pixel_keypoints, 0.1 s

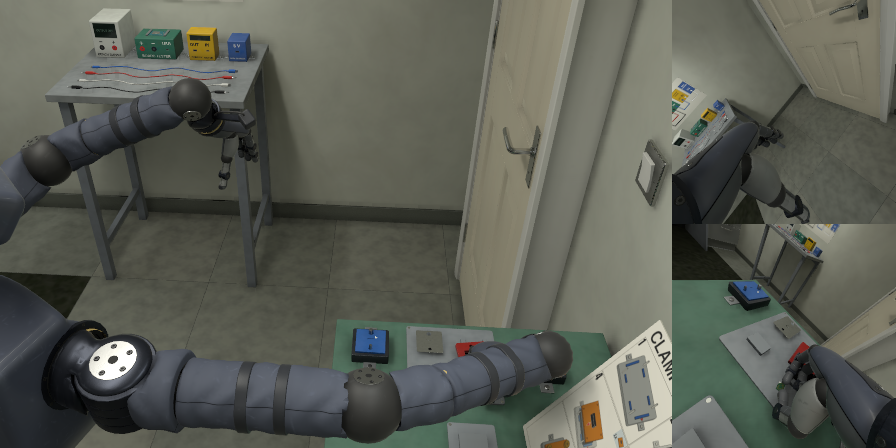R 253 301 1153, -11 82 56, -29 -56 77, 2, tips 18 34 106, 18 57 107, 6 43 71, -10 41 63, -21 40 57. L -199 -111 1304, -1 81 58, -40 53 -75, 96, tips 15 12 123, 21 -106 124, 4 -106 125, -13 -107 122, -28 -104 102. Base. Camera 916, 0 -81 -59

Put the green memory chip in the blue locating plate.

R655675500641752501637742498t500501500i500499499m500500500r500500501l500500500 L397338500
